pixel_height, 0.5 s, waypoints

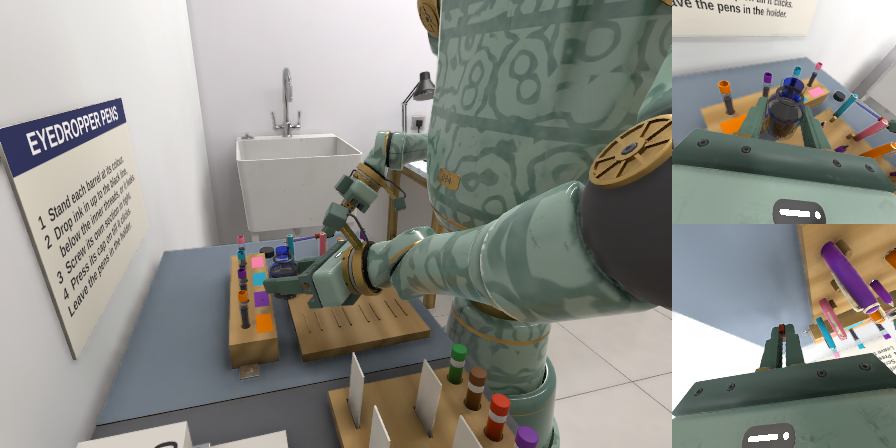R -15 314 710, -61 76 -22, 13 -18 -97, 7. L -78 286 476, -84 34 42, 45 -1 89, 46. Base. Camera 367, 0 39 92, 100 0 0

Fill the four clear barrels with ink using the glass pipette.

R337241019520488512499 L283275081500500500490
